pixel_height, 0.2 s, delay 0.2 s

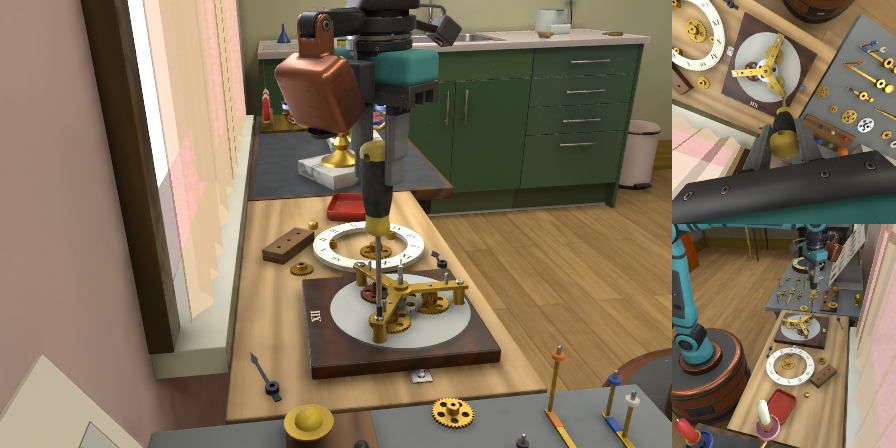R 40 178 562, 0 100 0, 71 0 -70, 31. Camera 417, -1 39 92, 100 3 0

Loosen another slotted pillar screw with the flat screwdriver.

R378170237500395501491
